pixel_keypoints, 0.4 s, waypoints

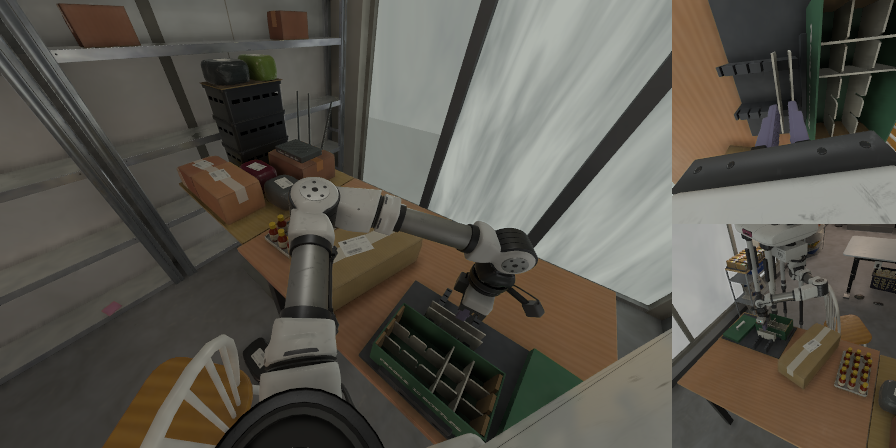R 311 216 550, 0 75 66, -57 54 -61, 14. Base. Head -21 41. Camera 668, 0 -75 -66

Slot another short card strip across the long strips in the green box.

R645585522627620516622634520 B500500500 E501500
